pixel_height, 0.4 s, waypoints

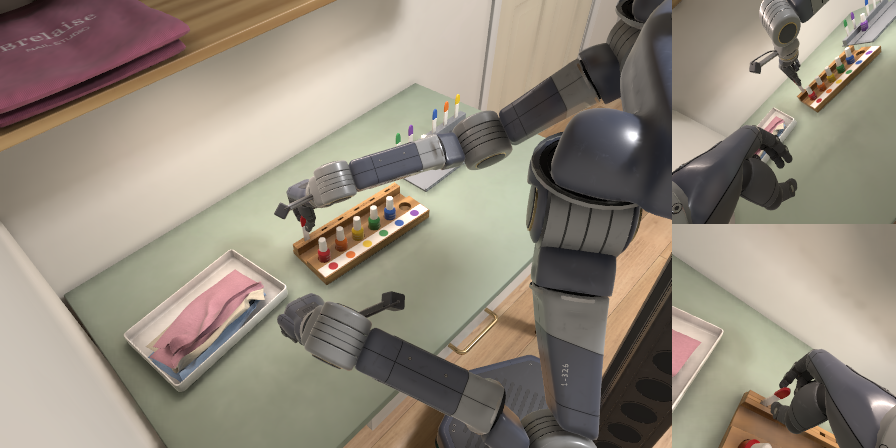R -139 797 821, -5 99 8, -55 -10 83, 11, tips 16 29 124, 15 65 126, 7 44 68, -10 40 59, -21 39 54. L -92 737 474, -4 100 8, 47 9 -88, 21, tips 15 -28 124, 23 -65 125, 6 -65 125, -10 -40 66, -21 -39 59. Base. Camera 895, -6 70 71, 100 8 0

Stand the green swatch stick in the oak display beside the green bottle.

R303219102500500500501t500499500i500501500m500499504r500501505l500500503 L317338158500500500501t500500500i500499500m500499500r500500500l501500499 B500500500
